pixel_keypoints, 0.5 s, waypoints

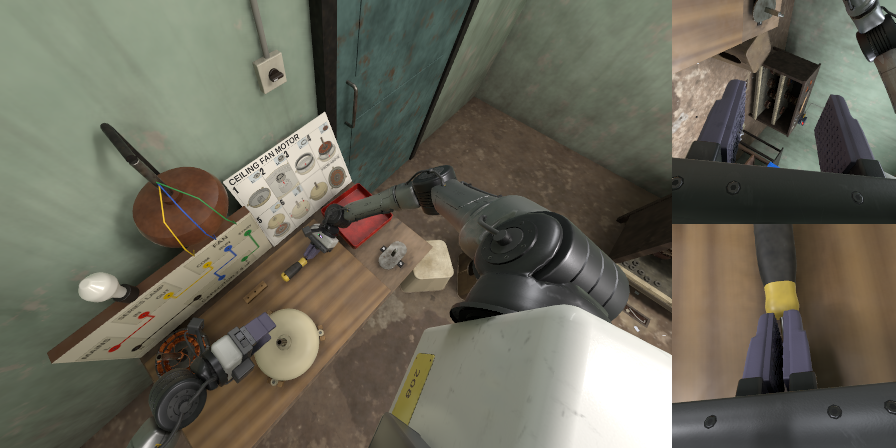R -92 106 879, -59 76 26, -70 -64 31, 5. L -155 226 534, 63 -36 69, 33 -68 -66, 55. Base. Camera 1674, 0 -44 -90

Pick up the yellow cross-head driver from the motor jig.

R495499417474543415471539412 B500500500
